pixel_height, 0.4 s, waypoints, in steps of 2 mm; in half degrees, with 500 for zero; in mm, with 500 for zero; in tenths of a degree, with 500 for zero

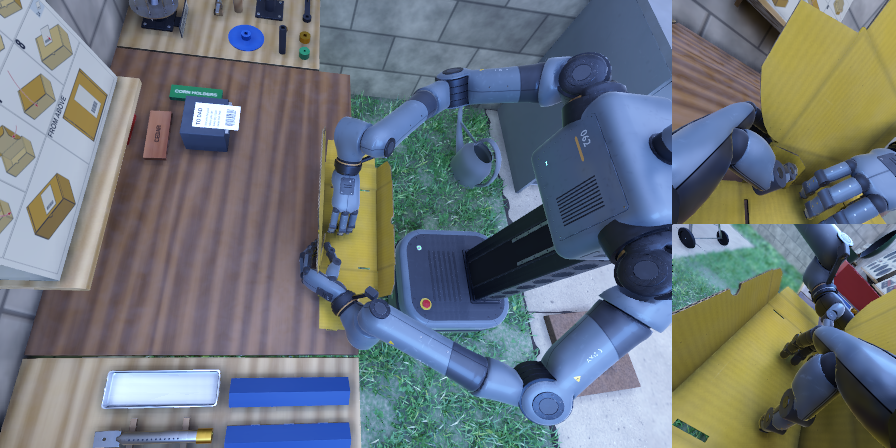R 159 858 390, -1 100 -2, -1 -2 -100, 80, tips 16 -3 123, 28 94 125, 6 95 124, -17 95 121. L 92 823 283, 3 25 97, 100 1 -3, 7, tips 17 -29 122, 24 -53 123, 6 -53 122, -13 -53 122. Base. Camera 1636, 15 91 38, 99 -16 0

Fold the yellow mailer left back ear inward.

R342214383497501499497t500503500i500500500m500500501r500500500 L318264406491498500516t500510501i502486501m500487502r499486500 B500500501
